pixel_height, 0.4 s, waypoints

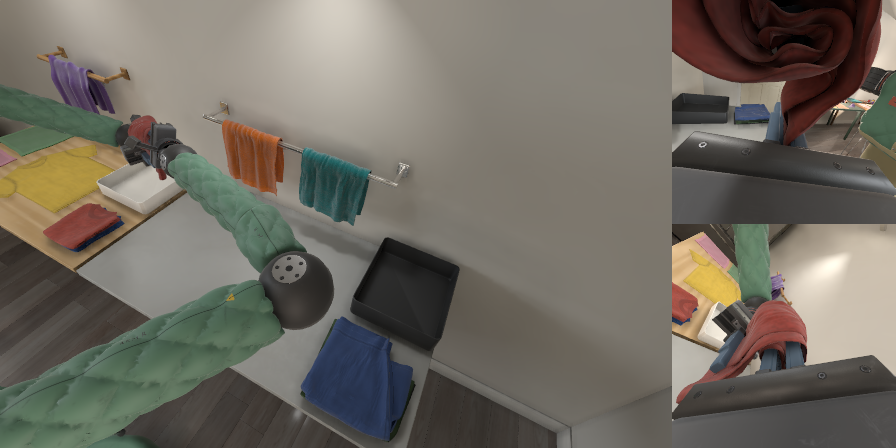R -484 487 807, -68 9 73, 20 -93 30, 6. L -481 568 782, 68 -8 -73, -73 0 -69, 4. Base. Camera 1011, 6 70 71, 100 -9 0

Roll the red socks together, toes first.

R149133523487502515497 L154161447500500500496 B500500500
